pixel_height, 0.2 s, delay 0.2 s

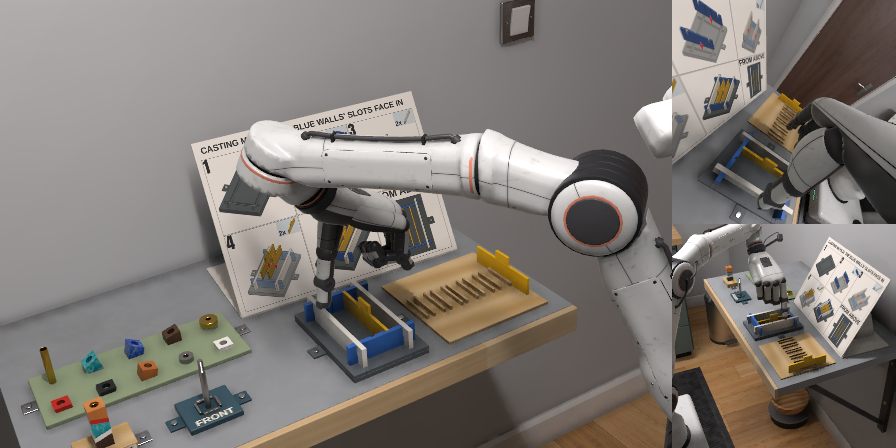R -7 701 1143, 3 100 2, 84 -4 54, 93, tips 21 -12 176, 21 144 178, 8 62 105, -14 57 94, -31 55 85. Camera 803, -4 47 88, 100 8 0

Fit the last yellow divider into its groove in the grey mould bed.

R392268101499469500472t500521500i500478500m500500500r500500500l501500500
